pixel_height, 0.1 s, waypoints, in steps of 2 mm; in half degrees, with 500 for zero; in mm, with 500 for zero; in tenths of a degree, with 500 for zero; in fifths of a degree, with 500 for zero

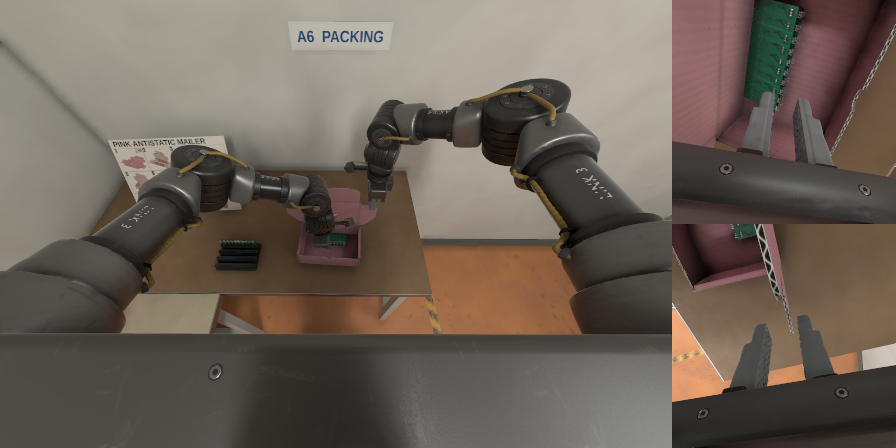R 119 601 461, 0 100 0, 6 0 100, 26. L -40 714 391, 2 97 25, -6 25 -97, 19. Base. Head 0 58. Camera 1618, 0 85 53, 100 0 0

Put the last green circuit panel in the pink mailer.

R371202508 L299234460491497501500 B500500501 E501500
